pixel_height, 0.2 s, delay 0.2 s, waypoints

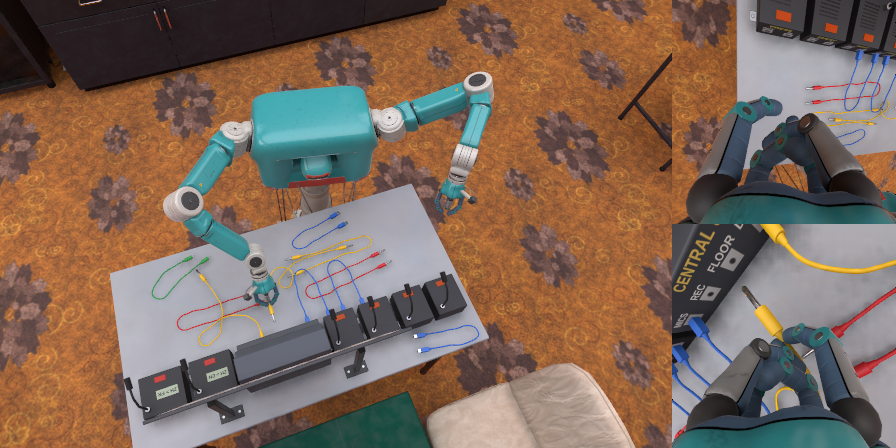R -219 1603 521, 16 86 -48, -29 50 81, 0, tips 0 17 96, 7 0 121, 0 -16 70, -8 0 121. L 391 1366 771, -12 91 -40, -27 -42 -87, 0, tips 0 -17 97, 12 0 123, 0 16 70, -12 0 123. Base. Camera 1659, 1 88 47, 100 -1 0

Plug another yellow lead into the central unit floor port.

R269306039499500500501t500506488i490500494m500499506r510500494 L445210293499500500501t500493488i500500500m500501507r500500500 B500500499
